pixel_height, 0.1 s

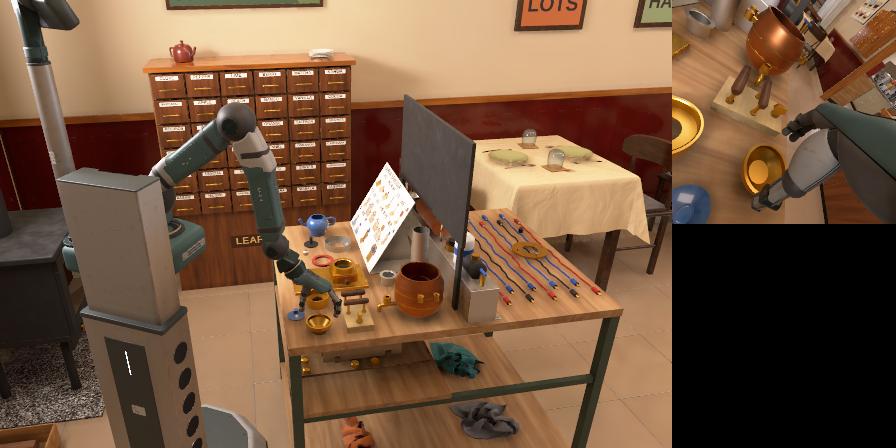R -57 900 1309, 1 100 0, 98 -1 -19, 88, tips 15 -5 125, 21 98 125, 4 98 126. Base. Camera 974, 0 43 90, 100 1 0

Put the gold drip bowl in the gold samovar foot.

R318310071500500500499t500500500i500500500m500500500
